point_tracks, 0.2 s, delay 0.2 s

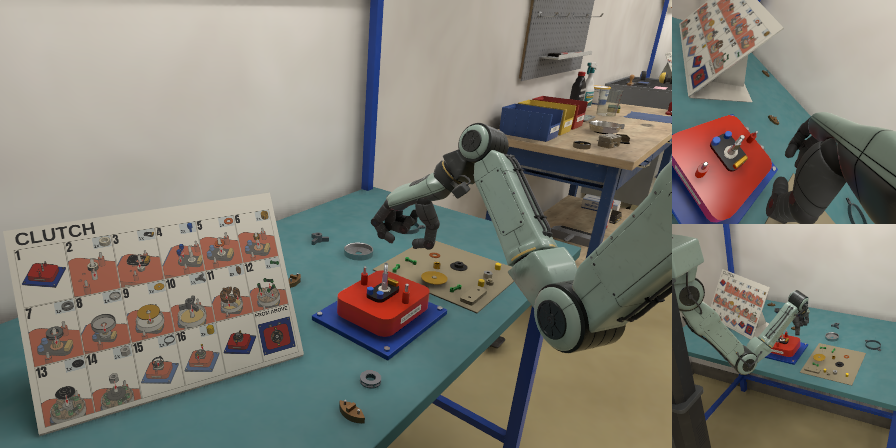R 140 44 1068, -4 90 43, -91 -21 36, 21, tips 22 29 129, 23 84 131, 8 53 90, -13 48 80. Base. Camera 587, 3 -92 -39
0: (408.3, 190.6, 1.017)
1: (411.9, 246.6, 1.061)
2: (393.1, 242.1, 1.076)
3: (0.022, 0.029, 0.129)
4: (0.023, 0.084, 0.131)
5: (0.008, 0.053, 0.090)
6: (-0.013, 0.048, 0.080)
base: (0.000, 0.000, 0.000)

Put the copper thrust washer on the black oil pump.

0: (415.6, 192.0, 1.060)
1: (417.6, 247.2, 1.098)
2: (401.8, 240.8, 1.123)
3: (0.022, 0.028, 0.129)
4: (0.022, 0.084, 0.131)
5: (0.008, 0.053, 0.089)
6: (-0.013, 0.048, 0.079)
